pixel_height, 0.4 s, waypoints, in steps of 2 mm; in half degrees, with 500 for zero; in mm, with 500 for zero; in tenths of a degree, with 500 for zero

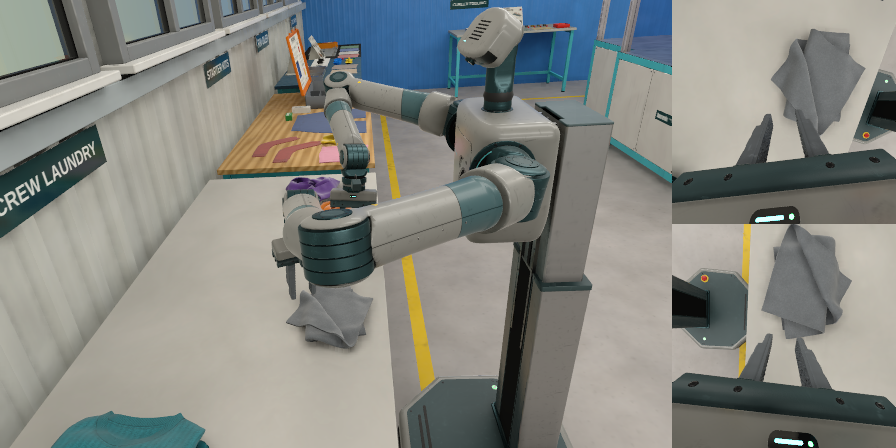R 4 688 1199, -8 97 -22, -99 -5 12, 40. L -126 671 964, -10 97 20, 93 1 37, 40. Base. Camera 1632, -3 46 89, 100 6 0

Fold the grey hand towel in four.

R366281431522509498500 L290303435487443481500 B500500500
